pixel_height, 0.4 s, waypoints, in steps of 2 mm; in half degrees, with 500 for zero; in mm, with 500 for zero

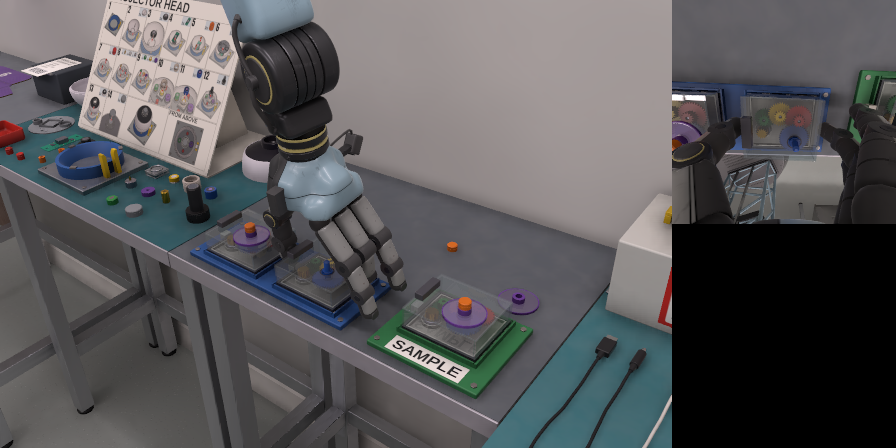R -38 506 732, 8 99 7, 76 -1 -65, 98, tips 0 -65 176, 30 94 177, 0 56 177, -30 95 176. Camera 1348, -2 52 86, 100 5 0

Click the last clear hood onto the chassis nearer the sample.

R324256428500500500509t500495501i500508495m500505500r500509496
